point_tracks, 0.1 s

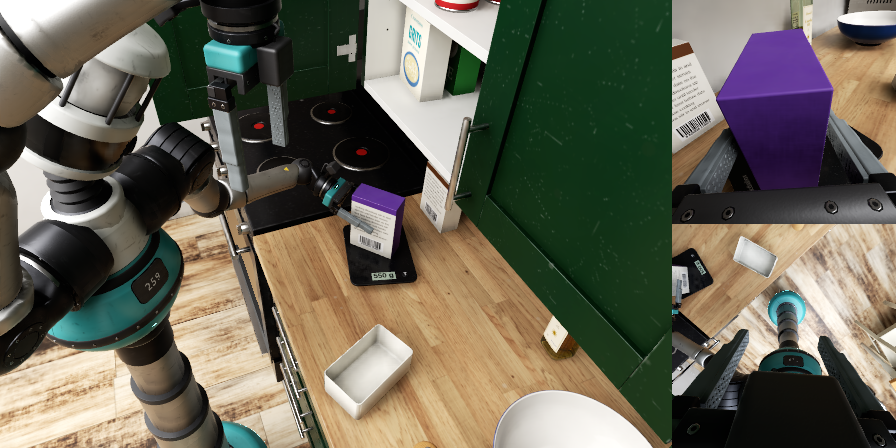R -84 -75 537, 0 72 69, -40 63 -66, 80. L 102 -15 1235, 84 53 -13, -48 60 -64, 80. Camera 1862, 1 -73 -69
0: (246.3, 49.9, 0.455)
1: (281.0, 132.2, 0.571)
2: (235.3, 180.9, 0.504)
10: (335.8, 192.5, 1.250)
11: (366.6, 229.2, 1.203)
12: (383.4, 205.9, 1.267)

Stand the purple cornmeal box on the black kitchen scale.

0: (246.2, 49.9, 0.455)
1: (280.9, 132.1, 0.570)
2: (235.3, 180.9, 0.504)
10: (336.8, 186.9, 1.235)
11: (366.2, 226.9, 1.198)
12: (383.0, 203.6, 1.262)
